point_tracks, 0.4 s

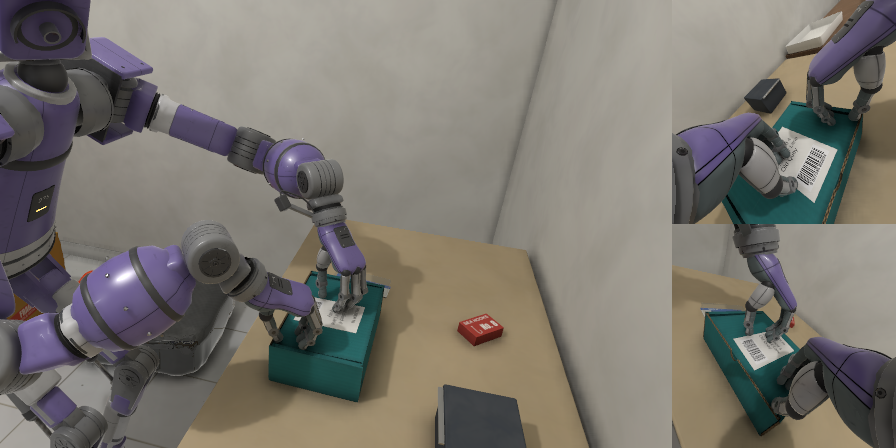R -77 180 746, -3 84 55, 97 -10 21, 20, tips 15 29 124, 21 64 126, 4 64 125, -12 65 122. L -9 138 838, -19 89 41, -66 -43 62, 29, tips 15 -24 125, 21 -69 126, 4 -67 124, -12 -69 121. Base. Camera 591, 8 -89 -45
0: (286.3, 276.2, 0.681)
1: (276.1, 334.0, 0.742)
2: (300.1, 330.3, 0.751)
3: (0.015, 0.029, 0.124)
4: (0.021, 0.064, 0.126)
5: (0.004, 0.064, 0.125)
6: (-0.012, 0.065, 0.122)
10: (343.0, 240.6, 0.788)
11: (321.7, 290.3, 0.853)
12: (338.9, 304.2, 0.823)
13: (0.015, -0.024, 0.125)
14: (0.021, -0.069, 0.126)
15: (0.004, -0.067, 0.124)
16: (-0.012, -0.069, 0.121)
base: (0.000, 0.000, 0.000)

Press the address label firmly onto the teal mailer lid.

0: (286.4, 274.0, 0.679)
1: (273.9, 332.4, 0.740)
2: (302.4, 328.1, 0.750)
3: (0.015, 0.022, 0.124)
4: (0.021, 0.070, 0.126)
5: (0.004, 0.071, 0.125)
6: (-0.012, 0.071, 0.122)
10: (343.9, 237.5, 0.785)
11: (320.9, 286.3, 0.853)
12: (341.5, 302.8, 0.817)
13: (0.015, -0.018, 0.125)
14: (0.021, -0.074, 0.126)
15: (0.004, -0.079, 0.126)
16: (-0.013, -0.076, 0.121)
